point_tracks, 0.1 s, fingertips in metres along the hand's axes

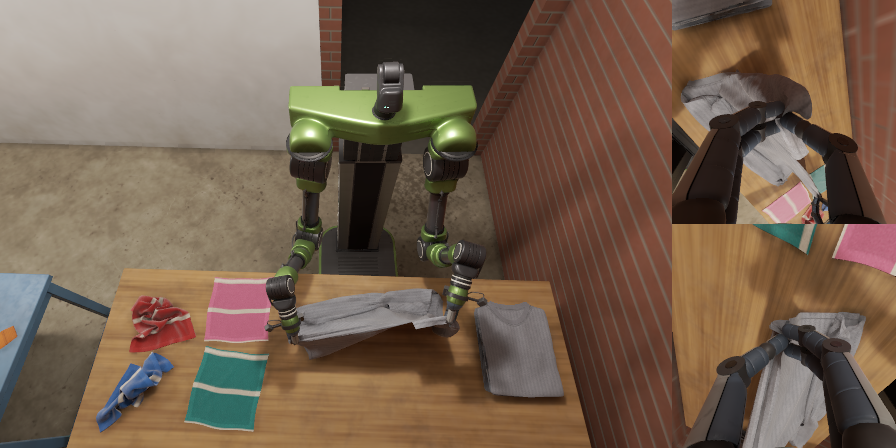R -153 403 1271, 0 67 74, -39 -68 62, 0, tips 0 -4 145, 12 6 148, -12 6 145. L 368 306 1149, 0 79 61, -44 55 -71, 0, tips 0 4 141, 12 -8 144, -12 -8 144. Base. Camera 2293, 0 -46 -89
0: (289.2, 320.0, 1.182)
1: (293.2, 338.2, 1.265)
2: (291.4, 333.3, 1.277)
3 thumb: (0.000, -0.004, 0.145)
4 index: (0.012, 0.006, 0.148)
5 middle: (-0.012, 0.006, 0.145)
10: (456.6, 292.8, 1.075)
11: (448.2, 320.0, 1.142)
12: (449.6, 315.4, 1.156)
13 thumb: (0.000, 0.004, 0.141)
14 index: (0.012, -0.008, 0.144)
15 middle: (-0.012, -0.008, 0.144)
base: (0.000, 0.000, 0.000)

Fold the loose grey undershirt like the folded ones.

0: (289.2, 320.4, 1.183)
1: (293.1, 338.6, 1.266)
2: (291.4, 333.7, 1.278)
3 thumb: (0.000, 0.021, 0.129)
4 index: (0.012, -0.017, 0.135)
5 middle: (-0.012, -0.010, 0.137)
10: (456.5, 293.1, 1.076)
11: (448.2, 320.1, 1.143)
12: (449.5, 315.6, 1.157)
13 thumb: (0.000, -0.011, 0.132)
14 index: (0.012, 0.006, 0.137)
15 middle: (-0.012, 0.006, 0.138)
